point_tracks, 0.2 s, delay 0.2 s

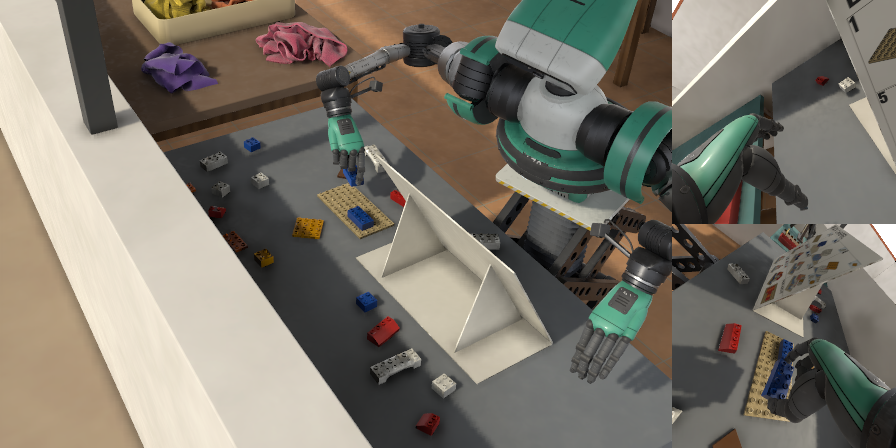R 40 -125 1922, 1 78 63, 30 60 -74, 36, tips 15 14 124, 16 85 125, 6 45 63, -10 42 56, -22 42 51. L 449 218 1390, 0 78 62, 72 -44 54, 96, tips 15 12 123, 21 -106 124, 4 -106 125, -13 -107 122, -28 -104 102. Base. Camera 1189, 0 -78 -63
0: (352.2, 127.3, 1.846)
1: (348.1, 163.9, 1.943)
2: (355.6, 176.9, 1.900)
3: (0.015, 0.014, 0.124)
4: (0.016, 0.085, 0.125)
5: (0.006, 0.045, 0.063)
6: (-0.010, 0.042, 0.056)
7: (-0.022, 0.042, 0.051)
10: (610.6, 299.0, 1.315)
11: (613.5, 332.2, 1.422)
12: (577.0, 367.3, 1.358)
13: (0.015, 0.012, 0.123)
14: (0.021, -0.106, 0.124)
15: (0.004, -0.106, 0.125)
16: (-0.013, -0.107, 0.122)
17: (-0.028, -0.104, 0.102)
base: (0.000, 0.000, 0.000)

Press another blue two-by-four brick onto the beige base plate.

0: (372.7, 150.9, 1.796)
1: (367.1, 189.8, 1.885)
2: (376.9, 198.8, 1.857)
3: (0.020, 0.059, 0.109)
4: (0.021, 0.034, 0.108)
5: (0.007, 0.045, 0.063)
6: (-0.010, 0.042, 0.057)
7: (-0.021, 0.042, 0.051)
10: (610.6, 299.2, 1.315)
11: (613.5, 332.3, 1.422)
12: (577.0, 367.4, 1.358)
